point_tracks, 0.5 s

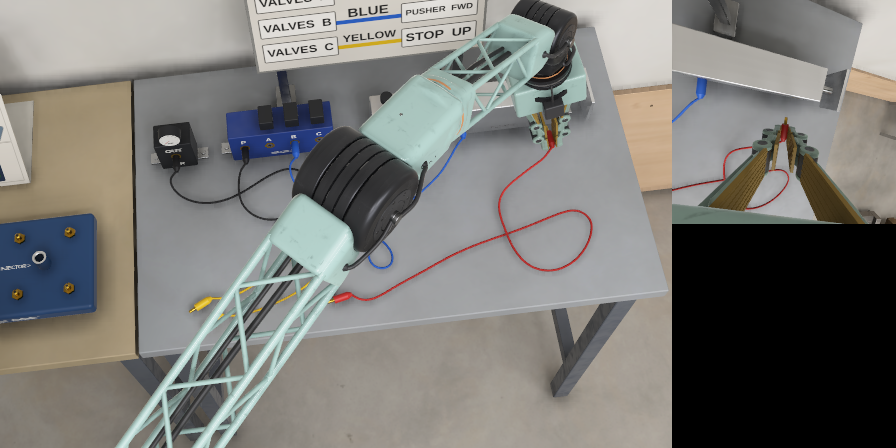R 396 -164 1705, 25 39 89, 95 -25 -16, 12. Camera 2426, -4 -42 -90
0: (546.0, 101.9, 1.599)
1: (540.4, 136.9, 1.708)
2: (557.6, 132.2, 1.703)

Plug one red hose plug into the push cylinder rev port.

0: (545.4, 93.0, 1.630)
1: (545.4, 126.5, 1.738)
2: (556.2, 123.8, 1.734)
